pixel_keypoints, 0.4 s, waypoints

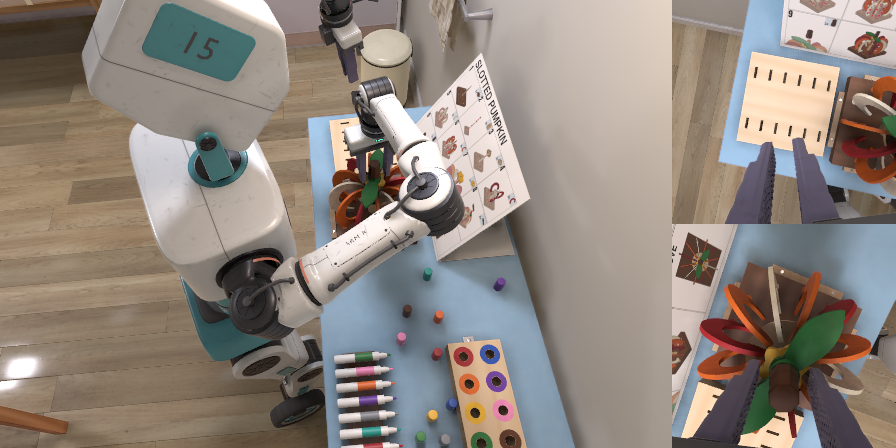R 93 -123 1147, 5 49 87, -95 29 -11, 50. L 35 -370 1164, 18 43 88, 41 78 -47, 19. Base. Camera 1138, -6 -49 -87

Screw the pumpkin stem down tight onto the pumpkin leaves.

R538375500547410506528436494 L505217500 B500500500
